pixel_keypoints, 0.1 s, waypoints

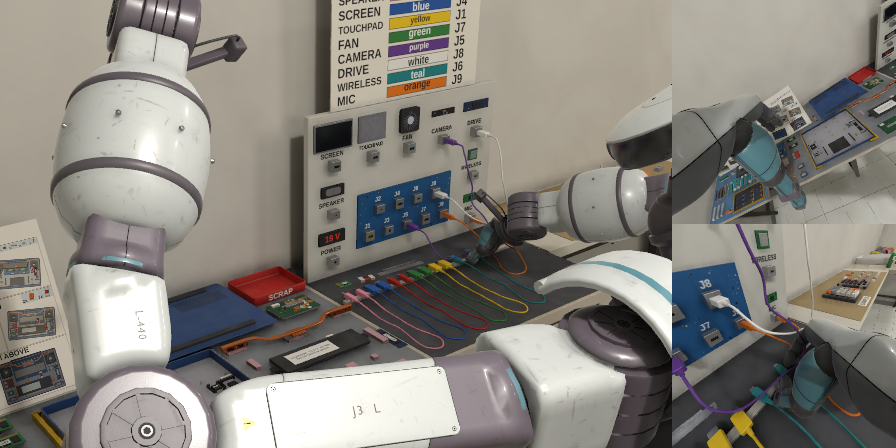R 311 74 2170, -52 65 56, 46 -34 82, 7, tips 25 38 133, 27 78 135, 9 54 87. L -247 -40 1167, -1 93 38, 63 30 -72, 119, tips 21 14 152, 30 -130 154, 6 -130 154. Base. Camera 887, 1 -93 -38

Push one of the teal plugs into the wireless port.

R666494503631549501637542504t500500500i500500500m500500501 L291306500 B500500500
